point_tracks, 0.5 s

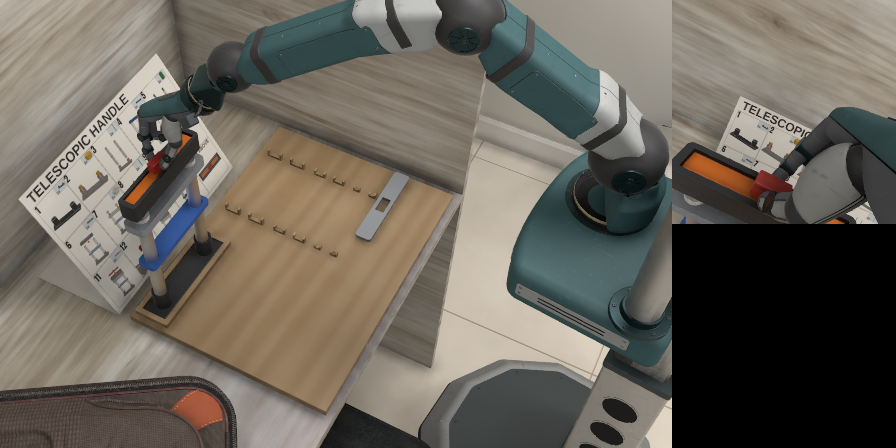R -291 -108 1470, -17 80 58, -84 -42 33, 4, tips 17 33 124, 16 60 126, 6 45 63. Base. Camera 1456, 1 -62 -79
0: (161.4, 92.3, 1.401)
1: (162.9, 159.8, 1.466)
2: (151.5, 154.0, 1.474)
3: (0.017, 0.033, 0.124)
4: (0.016, 0.060, 0.126)
5: (0.006, 0.045, 0.063)
base: (0.000, 0.000, 0.000)

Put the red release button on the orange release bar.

0: (166.4, 94.3, 1.401)
1: (163.2, 160.1, 1.469)
2: (153.5, 154.9, 1.474)
3: (0.017, 0.037, 0.123)
4: (0.017, 0.056, 0.125)
